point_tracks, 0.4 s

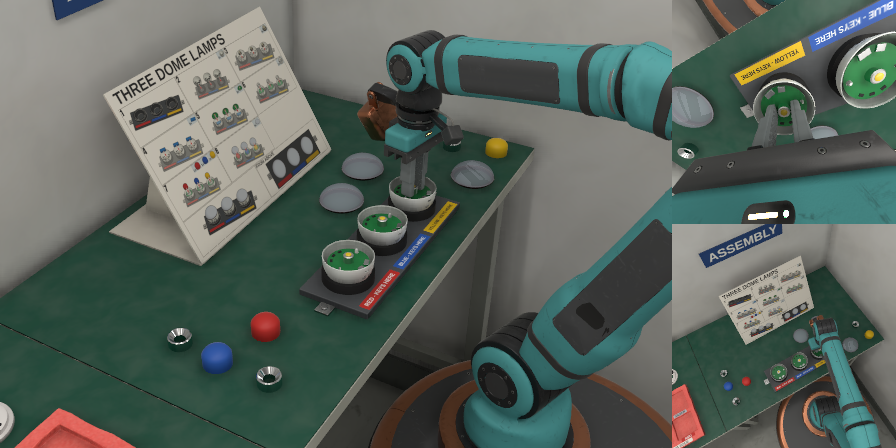R 131 -66 1426, 0 82 57, -65 43 -63, 20. Camera 1612, 0 -82 -57
0: (415.8, 120.9, 1.358)
1: (419.0, 179.5, 1.438)
2: (405.0, 188.9, 1.413)

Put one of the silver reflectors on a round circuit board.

0: (420.1, 103.0, 1.355)
1: (422.8, 162.7, 1.436)
2: (409.3, 172.0, 1.410)
